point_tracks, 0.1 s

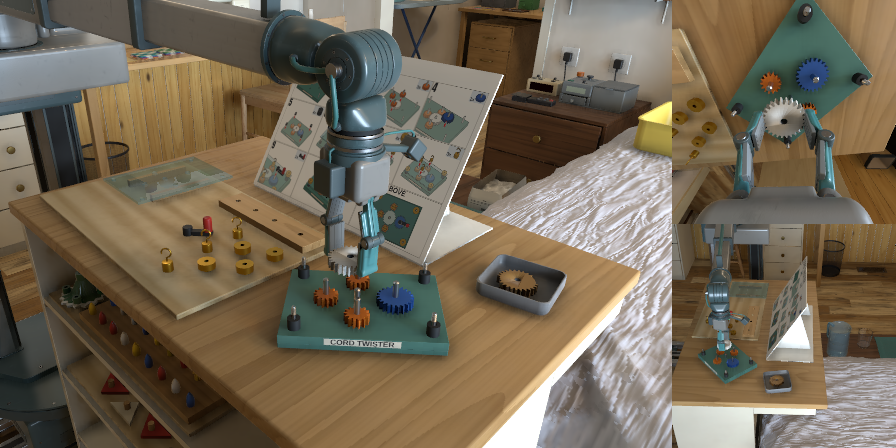R 17 37 694, -3 89 45, 63 36 -68, 49. Base. Camera 430, 2 -90 -44
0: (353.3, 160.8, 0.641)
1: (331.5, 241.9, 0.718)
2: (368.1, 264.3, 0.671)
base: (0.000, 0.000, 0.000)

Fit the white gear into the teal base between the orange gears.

0: (361.7, 161.8, 0.636)
1: (341.6, 245.0, 0.710)
2: (374.2, 264.4, 0.669)
